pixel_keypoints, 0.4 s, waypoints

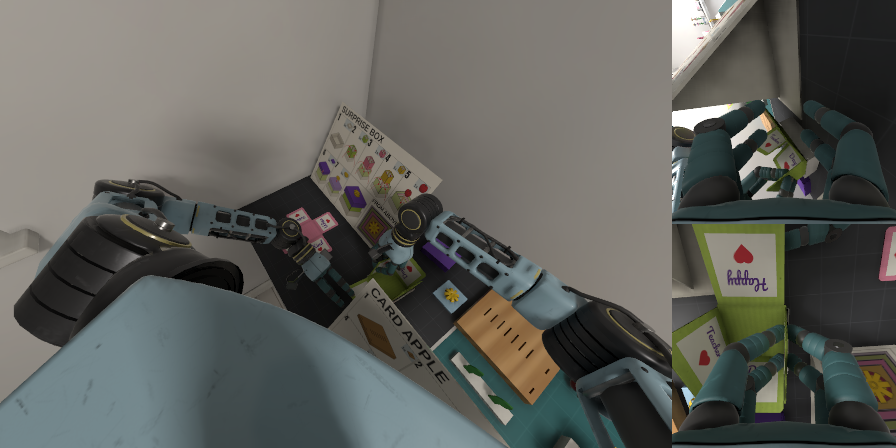R 131 114 627, -19 62 76, -51 -72 46, 0, tips 19 -4 130, 19 8 130, -19 7 131, -19 -4 131. L 18 187 598, 68 73 7, -17 6 98, 39, tips 19 28 131, 19 -27 131, -19 -27 131, -19 28 131. Base. Camera 664, 0 -54 -84

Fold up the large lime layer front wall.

R563524500t500524484i500462470m500463469r500537467 L482559463513603459517611469t500499499i500500500m500500500r500500499 B500500500
